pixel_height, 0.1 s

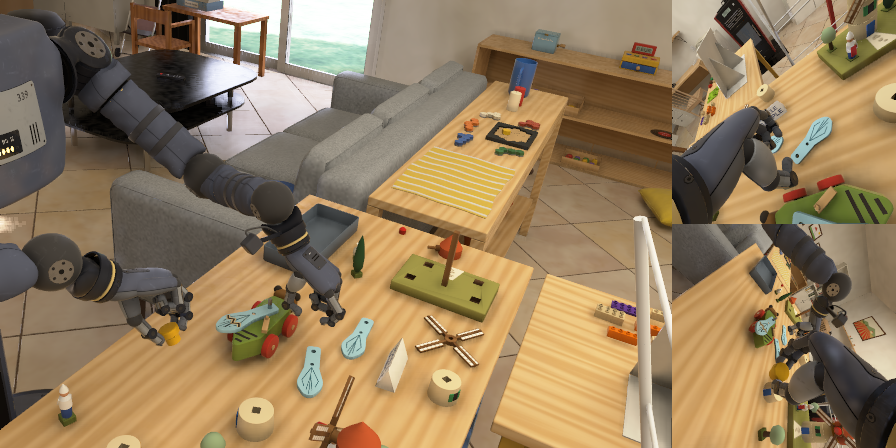R -184 631 757, 40 92 -4, 54 -20 81, 23, tips 15 28 124, 25 67 125, 5 65 125, -10 43 56, -22 42 51. L 34 694 889, -3 100 -2, -92 -2 39, 21, tips 17 -21 106, 17 -71 107, 6 -43 74, -10 -41 64, -22 -40 59. Camera 781, 6 49 87, 99 -11 0

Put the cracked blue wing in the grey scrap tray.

R167328150500500500485t502518495i498491498m500493498r500499500l501499501 L299308096501517499501t500499500i500500500m500500500r500500501l500500500
